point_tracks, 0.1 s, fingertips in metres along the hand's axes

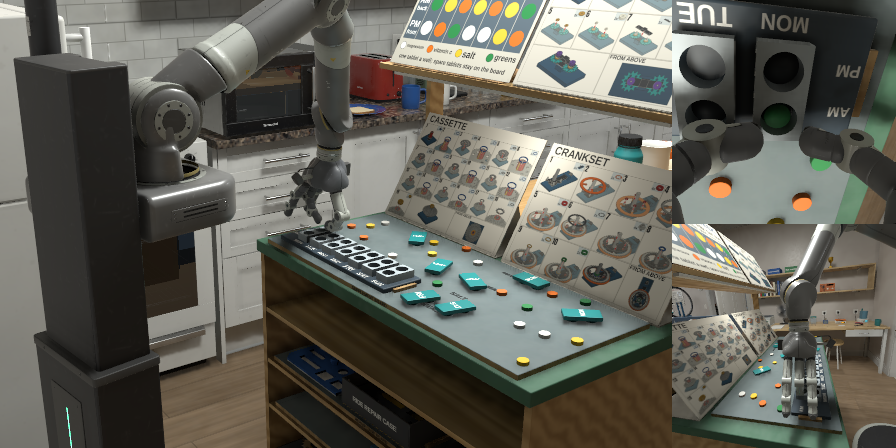R -32 1 2034, -9 90 42, -60 -38 70, 23, tips 0 -26 158, 30 104 172, 0 21 160, -30 104 172. Base. Camera 702, 0 -95 -32
0: (325.8, 177.8, 1.984)
1: (327.1, 226.8, 2.019)
2: (316.5, 220.0, 2.050)
3 thumb: (0.000, -0.026, 0.158)
4 index: (0.030, 0.104, 0.172)
5 middle: (0.000, 0.021, 0.160)
6 ring: (-0.030, 0.104, 0.172)
base: (0.000, 0.000, 0.000)

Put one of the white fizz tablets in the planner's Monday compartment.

0: (334.2, 174.4, 1.998)
1: (336.4, 224.1, 2.029)
2: (324.3, 215.5, 2.068)
3 thumb: (0.000, -0.030, 0.158)
4 index: (0.030, 0.119, 0.161)
5 middle: (0.000, 0.027, 0.160)
6 ring: (-0.030, 0.119, 0.161)
